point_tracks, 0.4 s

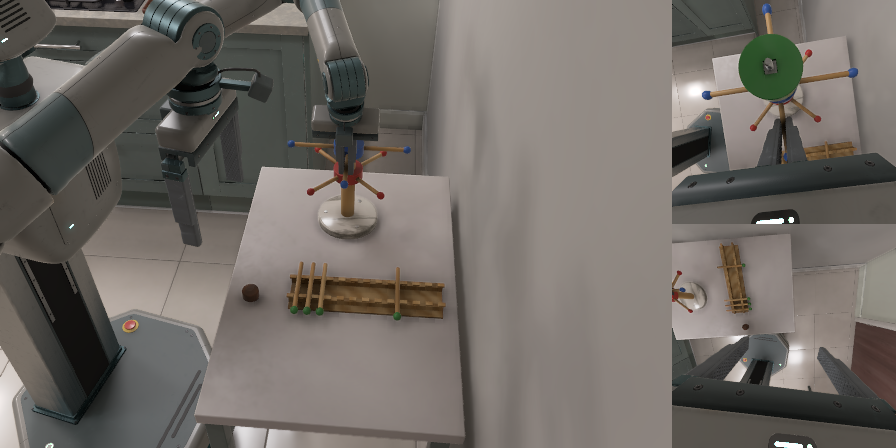R -170 -29 899, 0 72 69, -30 66 -69, 128. L 22 -121 1374, 2 53 85, 100 6 -6, 8. Base. Camera 1082, 0 -72 -69
0: (200.8, 131.6, 0.816)
1: (234.6, 169.9, 0.950)
2: (189.0, 238.0, 0.848)
10: (345.0, 129.1, 1.272)
11: (352.0, 166.4, 1.373)
12: (338.8, 165.7, 1.375)
base: (0.000, 0.000, 0.000)

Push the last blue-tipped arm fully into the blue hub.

0: (201.2, 129.4, 0.818)
1: (234.9, 168.3, 0.952)
2: (189.4, 235.7, 0.850)
10: (345.2, 128.6, 1.272)
11: (355.6, 166.5, 1.372)
12: (335.4, 165.2, 1.375)
base: (0.000, 0.001, 0.003)
